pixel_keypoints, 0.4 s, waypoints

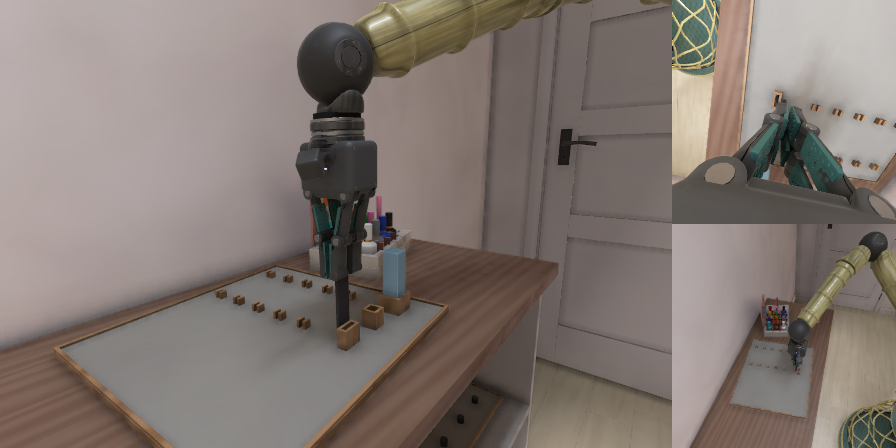R 6 47 456, 3 98 21, -76 -12 65, 4. Camera 256, -3 -98 -21

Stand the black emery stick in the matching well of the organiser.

R501388492510535496498531490
